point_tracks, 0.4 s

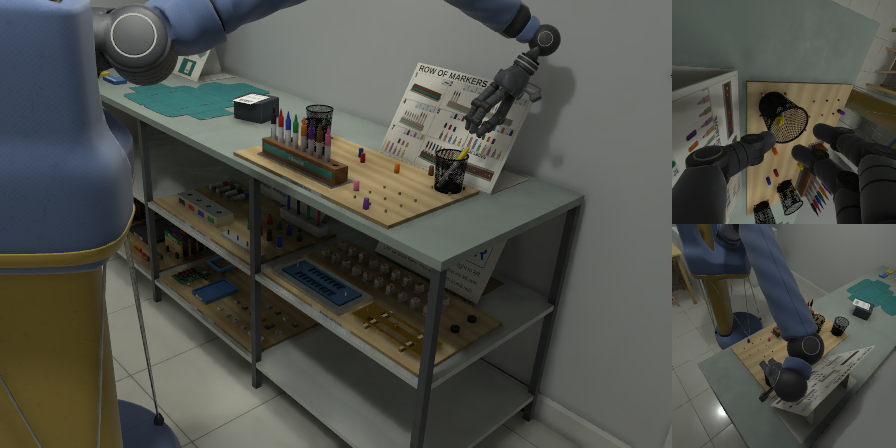R 371 -250 1674, -56 79 27, -58 -13 -80, 32, tips 0 -22 176, 15 45 178, -15 21 178. Base. Camera 1462, 4 -90 -43
0: (507.1, 88.0, 1.642)
1: (482.0, 129.4, 1.695)
2: (473.9, 124.3, 1.653)
3: (0.000, -0.022, 0.176)
4: (0.015, 0.045, 0.178)
5: (-0.015, 0.021, 0.178)
base: (0.000, 0.000, 0.000)

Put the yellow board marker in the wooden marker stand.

0: (509.6, 95.9, 1.645)
1: (484.2, 136.7, 1.699)
2: (476.3, 132.0, 1.658)
3: (0.000, -0.021, 0.176)
5: (-0.015, 0.020, 0.178)
